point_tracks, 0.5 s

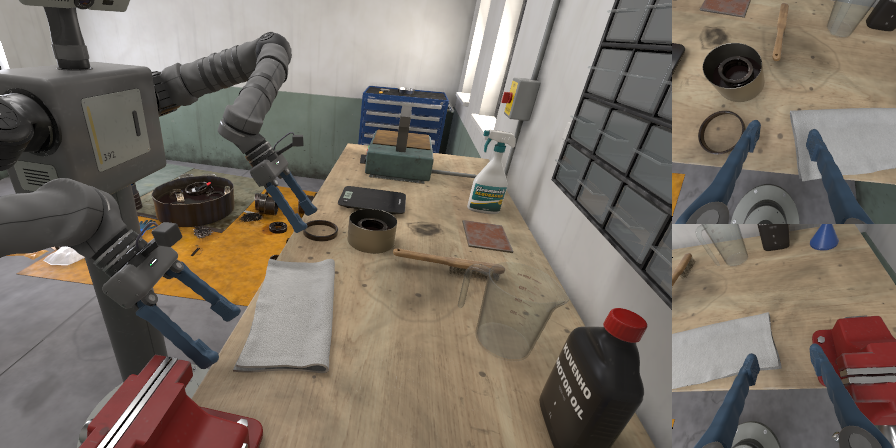R -180 164 557, 64 70 31, -9 46 -88, 80. L -76 -18 884, 54 79 29, -22 46 -86, 73. Camera 520, 6 -88 -47
0: (153.2, 279.2, 0.520)
1: (227.5, 309.2, 0.601)
2: (202.9, 357.2, 0.513)
10: (273.8, 173.8, 0.849)
11: (297.2, 224.5, 0.844)
12: (308.6, 207.2, 0.923)

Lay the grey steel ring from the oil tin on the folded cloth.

0: (151.9, 254.7, 0.500)
1: (227.0, 289.0, 0.588)
2: (198.6, 340.7, 0.491)
10: (331.6, 164.2, 0.903)
11: (344.4, 215.8, 0.897)
12: (355.3, 199.6, 0.983)
